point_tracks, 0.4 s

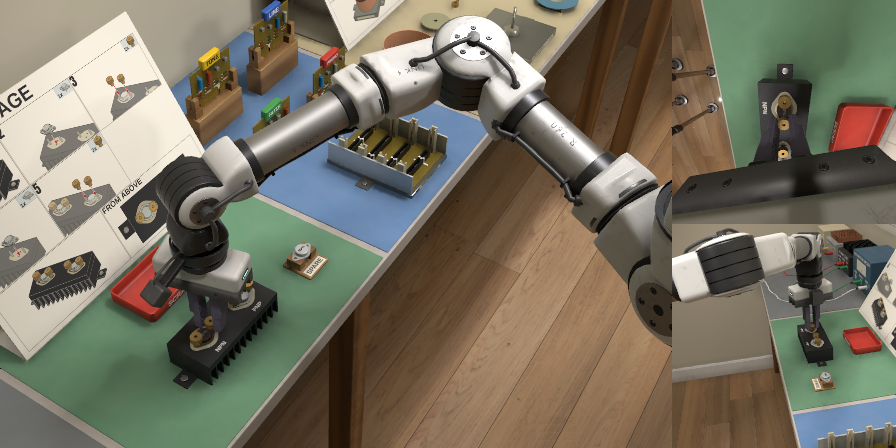R -163 123 1177, -1 71 71, -95 -22 21, 15. Base. Camera 984, 1 -71 -71
0: (200.1, 254.5, 1.092)
1: (221.6, 320.7, 1.173)
2: (197.0, 314.1, 1.181)
base: (0.000, 0.000, 0.000)

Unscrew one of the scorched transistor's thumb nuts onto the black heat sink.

0: (200.3, 254.5, 1.092)
1: (216.0, 313.9, 1.181)
2: (202.5, 320.7, 1.173)
